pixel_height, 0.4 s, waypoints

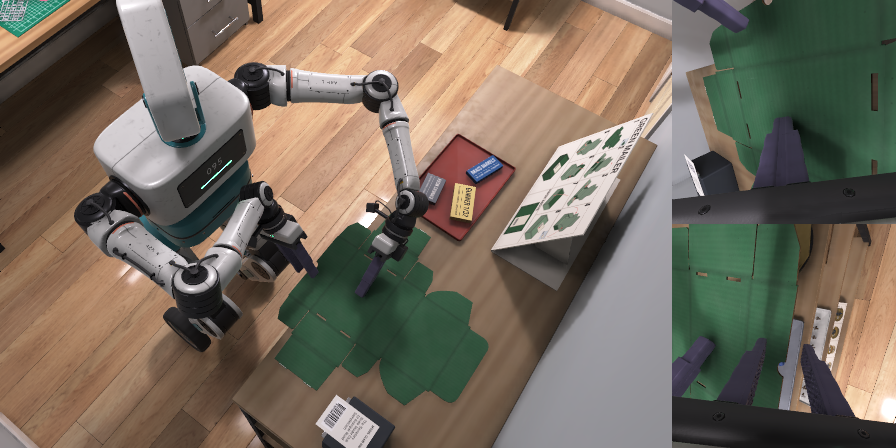R -49 1331 599, 42 85 -32, -68 53 51, 44. L 92 1330 541, -43 70 -57, 42 71 56, 0. Base. Camera 1348, 2 88 48, 100 -2 0

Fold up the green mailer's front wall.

R305269010500500500500 L361291011501500500500 B500500500
